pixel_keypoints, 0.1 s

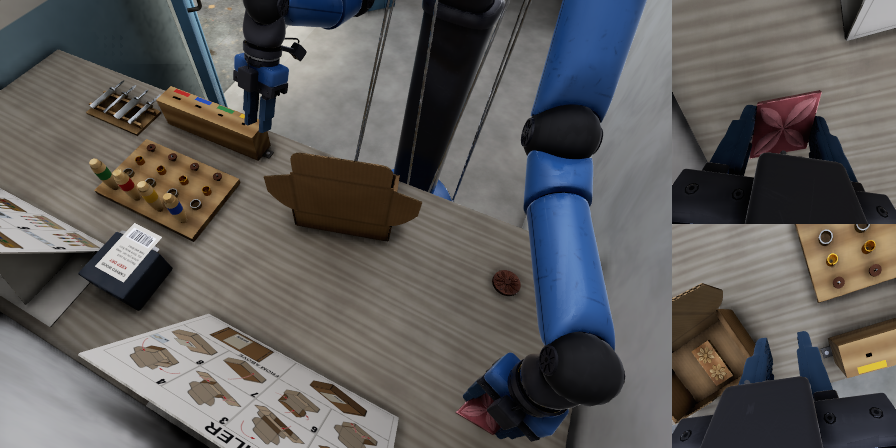R -159 -209 779, -19 74 65, -82 -48 31, 28. L 236 288 589, -12 59 79, -62 -67 41, 55. Base. Camera 770, -1 -51 -86

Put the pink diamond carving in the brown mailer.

R425257499 L693747497635749494668804501 B500500500
